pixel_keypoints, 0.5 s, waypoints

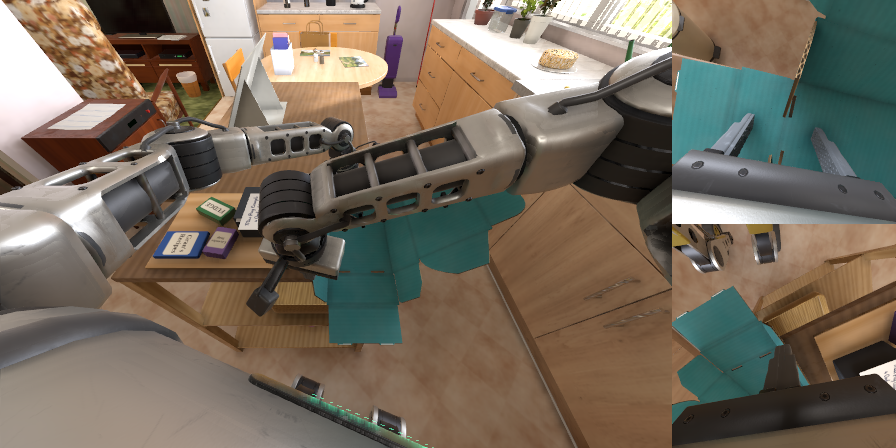R -47 88 408, -1 50 87, -97 -21 11, 0. L 62 -69 641, 30 61 73, 0 77 -64, 80. Base. Head 19 50. Camera 1306, 0 -64 -77

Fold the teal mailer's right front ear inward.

R477559586489586573476586568 L510420517522485520520451510 B500500500 E500500
